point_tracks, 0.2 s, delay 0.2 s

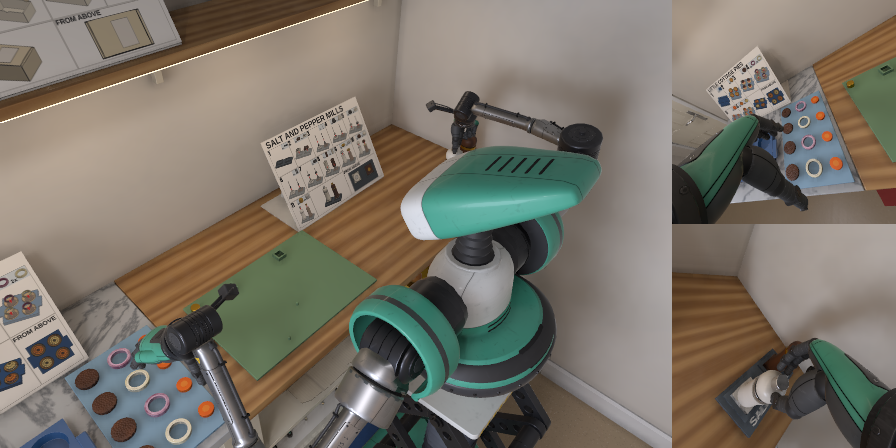R 390 -255 1600, 0 76 65, 32 -62 72, 34, tips 14 22 124, 24 71 125, 7 72 126, -9 40 66, -21 39 59. L -297 265 915, 0 76 66, 88 31 -36, 96, tips 15 12 123, 21 -106 124, 4 -106 125, -13 -107 122, -28 -104 102. Base. Camera 1037, 0 -76 -65
0: (460.8, 111.2, 1.522)
1: (453.6, 148.9, 1.581)
2: (456.0, 140.5, 1.620)
3: (0.014, 0.022, 0.124)
4: (0.024, 0.071, 0.125)
5: (0.007, 0.072, 0.126)
6: (-0.009, 0.040, 0.066)
7: (-0.021, 0.039, 0.059)
10: (160.5, 325.3, 0.837)
11: (199.9, 378.4, 0.895)
12: (152.1, 352.7, 0.936)
13: (0.015, 0.012, 0.123)
14: (0.021, -0.106, 0.124)
15: (0.004, -0.106, 0.125)
16: (-0.013, -0.107, 0.122)
17: (-0.028, -0.104, 0.102)
base: (0.000, 0.000, 0.000)

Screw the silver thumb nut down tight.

0: (460.9, 111.1, 1.522)
1: (454.0, 147.8, 1.585)
2: (455.8, 141.4, 1.615)
3: (0.015, 0.029, 0.124)
4: (0.024, 0.064, 0.125)
5: (0.007, 0.064, 0.125)
6: (-0.010, 0.040, 0.066)
10: (160.5, 325.4, 0.837)
11: (199.9, 378.5, 0.895)
12: (152.1, 352.8, 0.936)
